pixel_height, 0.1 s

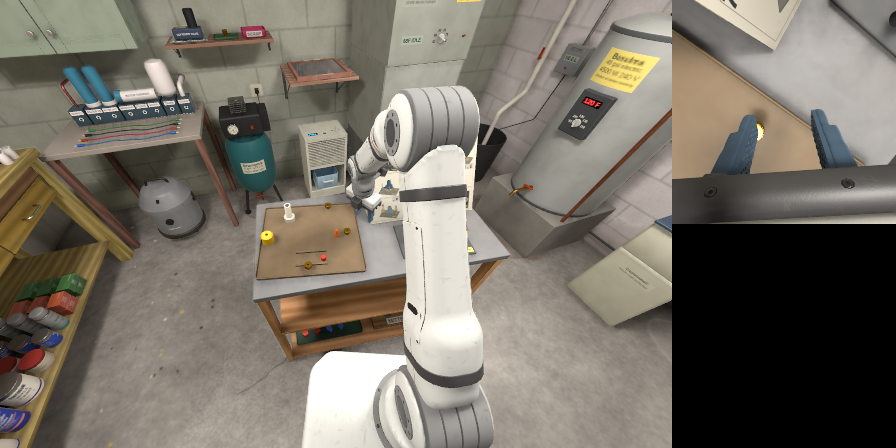R 99 616 606, 11 99 11, 72 0 -69, 46. Base. Camera 730, 0 74 67, 100 0 0

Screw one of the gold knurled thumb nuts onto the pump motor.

R352217093491500509500 B500500500
